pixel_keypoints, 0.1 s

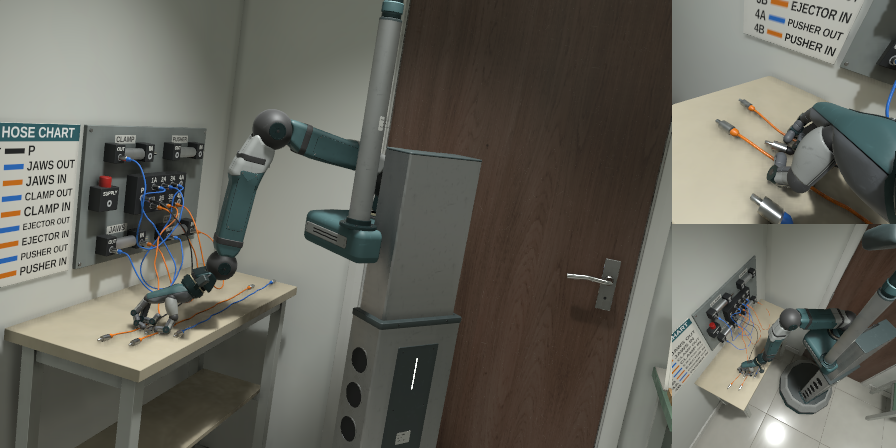R -447 260 1615, -26 92 -28, -96 -24 12, 10, tips 18 29 105, 17 66 108, 6 44 74. Base. Camera 602, 15 -97 -18

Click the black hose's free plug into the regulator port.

R330592500320665500305659501t500501502i500497500m500500500 B500500500
